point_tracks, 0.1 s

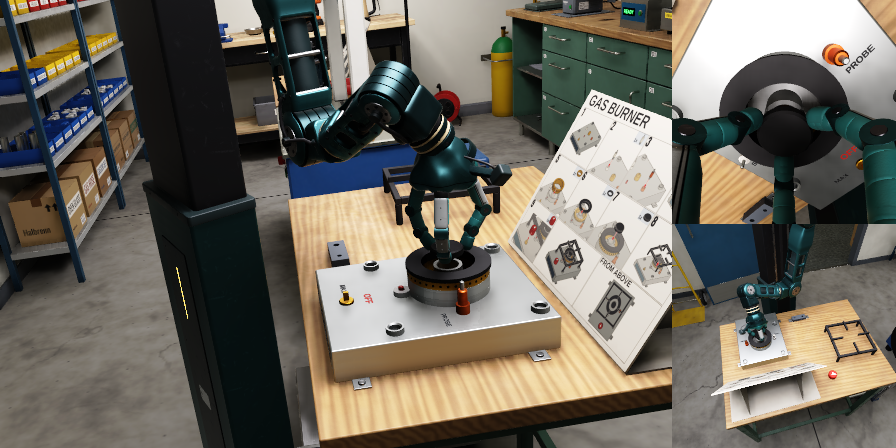R 160 30 963, 11 92 38, -96 20 -22, 42, tips 0 -29 152, 26 15 152, -26 15 152. Base. Camera 523, -11 -92 -37
0: (442.2, 164.4, 0.918)
1: (465.6, 239.1, 0.970)
2: (425.9, 248.0, 0.956)
3: (0.000, -0.029, 0.152)
4: (0.026, 0.015, 0.152)
5: (-0.026, 0.015, 0.152)
base: (0.000, 0.000, 0.000)

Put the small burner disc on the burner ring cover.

0: (441.5, 168.7, 0.920)
1: (460.8, 244.2, 0.970)
2: (430.7, 251.1, 0.959)
3: (0.000, -0.018, 0.148)
4: (0.012, 0.008, 0.146)
5: (-0.014, 0.007, 0.147)
